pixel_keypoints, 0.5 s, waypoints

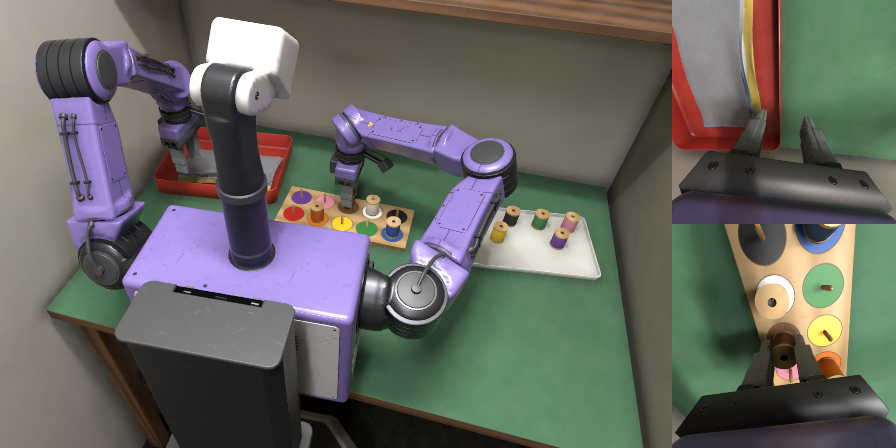R 32 -67 1266, -2 71 71, -27 68 -68, 31. L -355 -152 1230, -1 71 71, -31 67 -67, 48. Base. Camera 1699, 2 -70 -71

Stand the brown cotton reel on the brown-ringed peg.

R513405505513453502509470508 L342341500345417500359392500 B500500500
